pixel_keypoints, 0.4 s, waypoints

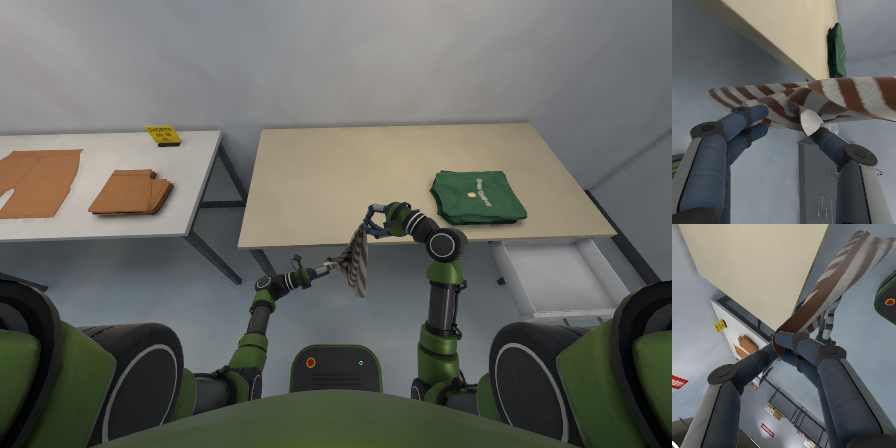R 96 -1 692, -56 9 82, 32 94 11, 0, tips 0 -9 144, 12 -1 144, -12 3 146. L -28 173 913, 75 -13 64, 56 -37 -74, 35, tips 0 27 146, 12 -25 147, -12 -25 147. Base. Head 0 57. Camera 1714, 0 -54 -84

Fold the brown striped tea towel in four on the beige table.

R563491500t500528483i500481488m500477486 L461579491493563487483569496t500503500i500497500m500497500 B499500500 E499500
